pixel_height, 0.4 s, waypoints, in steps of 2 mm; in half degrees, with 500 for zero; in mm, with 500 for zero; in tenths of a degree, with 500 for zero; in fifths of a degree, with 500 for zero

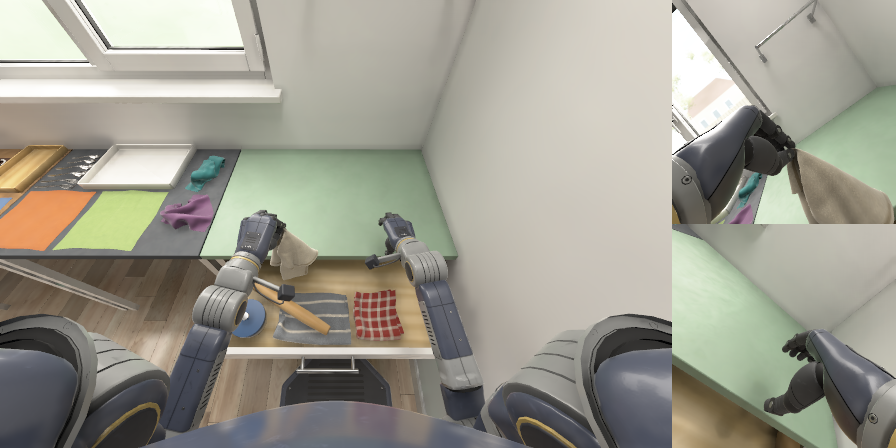R 152 588 369, -3 94 34, -10 -34 94, 80, tips 15 0 124, 21 94 126, 3 95 125, -13 95 122, -27 94 107. L -144 468 327, 12 71 69, -12 70 -70, 0, tips 17 -38 123, 23 -49 125, 5 -41 122, -12 -54 120, -28 -49 109. Base. Head 0 54. Camera 1496, 0 81 58, 100 0 0

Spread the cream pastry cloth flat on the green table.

R384237454500500500501t500500500i500500500m500500500r500500500l499501500 L278224516501500500500t501478490i495516493m500501499r500499500l500499500 B500500500
